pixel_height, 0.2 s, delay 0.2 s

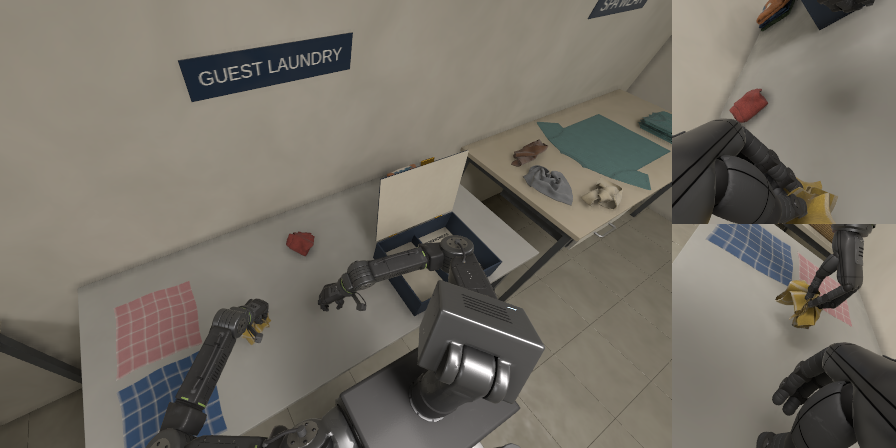R 34 953 430, 11 99 0, -99 11 -4, 24, tips 13 21 105, 17 58 105, 4 57 106, -11 58 102, -23 59 91. L -194 979 398, 0 100 0, -39 0 -92, 0, tips 13 -30 105, 18 -43 106, 3 -42 105, -11 -38 102, -23 -40 92. Base. Camera 1116, 4 77 64, 100 -5 0

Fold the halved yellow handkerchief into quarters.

R332306162500500500501t500499500m500500500r500500499l500500500 L269325097500500500499t501484495i499510496m501504498r500501500l500500500 B500500500
